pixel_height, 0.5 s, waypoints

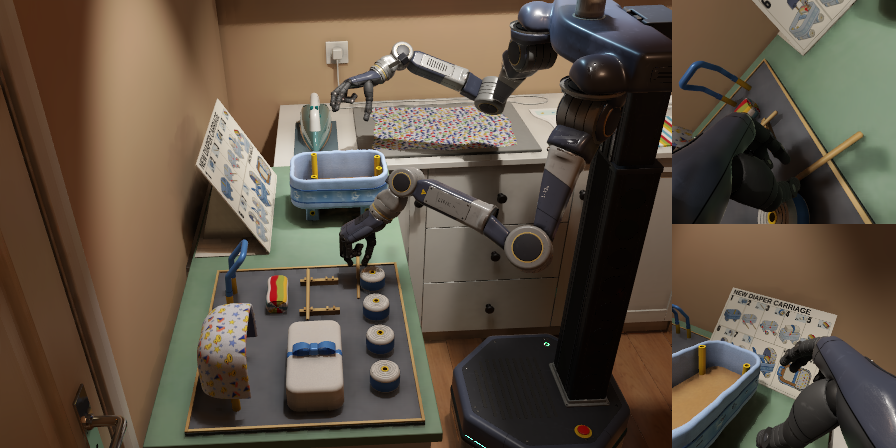R 18 752 1805, -26 79 -56, -90 -40 -15, 79, tips 15 0 125, 24 94 126, 6 94 125, -10 40 67, -22 39 60. L 19 921 1303, 0 99 -10, 100 0 -2, 8, tips 15 -30 125, 16 -63 125, 6 -44 74, -10 -40 66, -21 -39 59. Base. Camera 973, -2 53 85, 100 3 0

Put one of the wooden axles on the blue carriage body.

R350111221500500500501t500500500i500500500m500500500r500500500l501500499 L356271020500500500499t500501500i500500500m500500500r500500499l500500500 B500500500
